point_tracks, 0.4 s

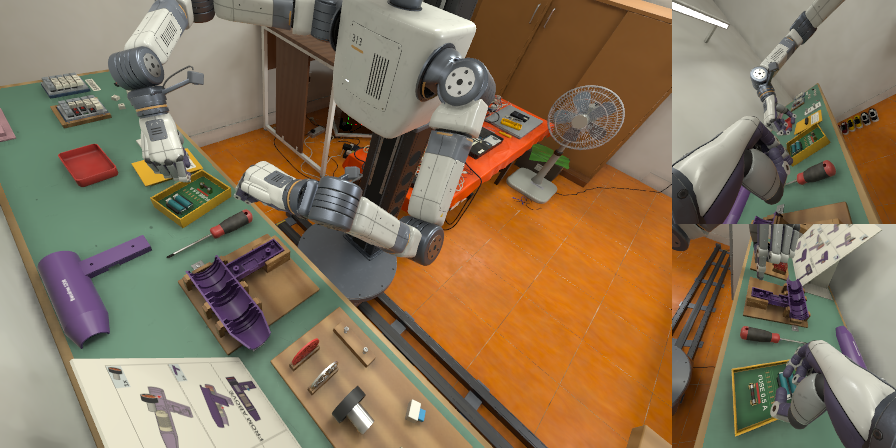R -340 -116 741, 1 52 85, 28 82 -50, 8, tips 18 30 107, 18 62 108, 6 43 74, -10 40 66, -21 39 60. L -162 -52 648, -53 34 78, 63 77 10, 0, tips 21 -44 81, 18 -45 123, 6 -44 74, -10 -41 66, -22 -39 60. Base. Camera 1399, 14 -67 -73
0: (162.7, 132.5, 0.639)
1: (186.6, 167.8, 0.748)
2: (187.2, 176.8, 0.734)
3: (0.018, 0.030, 0.107)
4: (0.018, 0.062, 0.108)
5: (0.006, 0.043, 0.074)
6: (-0.010, 0.040, 0.066)
7: (-0.021, 0.039, 0.060)
10: (277.8, 168.9, 0.555)
11: (257.7, 200.7, 0.649)
12: (251.1, 193.0, 0.647)
13: (0.021, -0.044, 0.081)
14: (0.018, -0.045, 0.123)
15: (0.006, -0.044, 0.074)
16: (-0.010, -0.041, 0.066)
17: (-0.022, -0.039, 0.060)
base: (0.000, 0.000, 0.000)

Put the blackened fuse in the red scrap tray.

0: (167.2, 133.5, 0.648)
1: (192.1, 167.8, 0.758)
2: (190.1, 175.2, 0.747)
3: (0.017, 0.033, 0.106)
4: (0.018, 0.061, 0.107)
10: (274.2, 169.1, 0.561)
11: (254.8, 200.6, 0.656)
12: (248.3, 192.9, 0.654)
14: (0.017, -0.045, 0.123)
15: (0.006, -0.043, 0.074)
16: (-0.010, -0.040, 0.067)
